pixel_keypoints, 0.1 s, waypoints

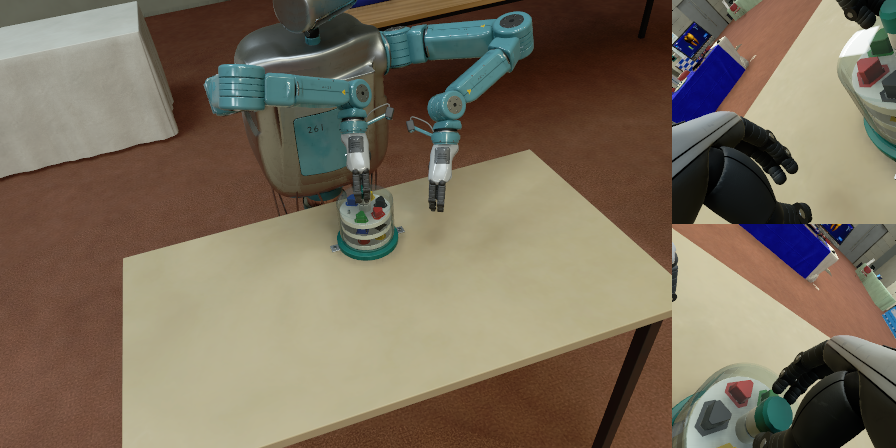R 65 -79 1313, 10 76 64, -7 64 -76, 41, tips 15 19 124, 24 75 125, 6 75 125. L 244 -56 1329, 10 76 64, 17 -64 75, 29, tips 15 -24 124, 24 -69 125, 7 -69 125. Base. Camera 941, -10 -76 -64

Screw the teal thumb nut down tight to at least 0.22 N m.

R523385500516442498538456503t500500500i500499500m500499500 L600402500600454502599476498t500500500i500500500m500500500 B500500500
